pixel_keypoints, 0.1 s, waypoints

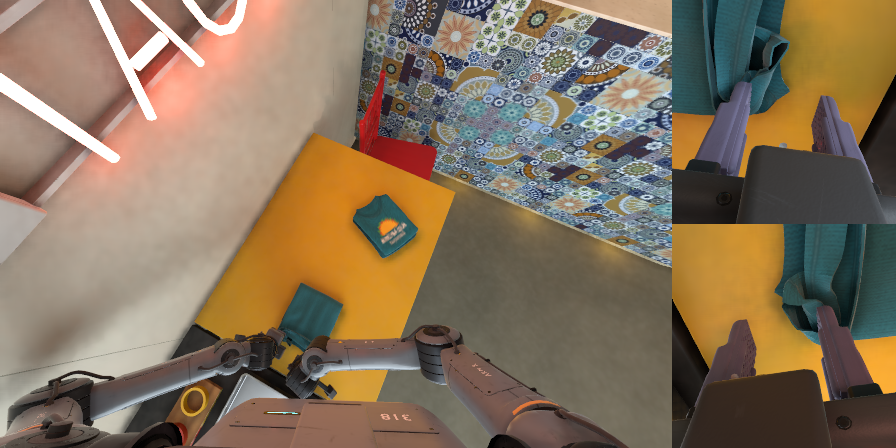R -84 458 831, 0 31 95, 44 -85 28, 48. L -201 402 849, 0 31 95, -45 85 -28, 48. Base. Camera 1766, 0 -31 -95

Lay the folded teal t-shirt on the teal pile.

R469718498469719499479689499 L430684498434691499445662498 B500500500
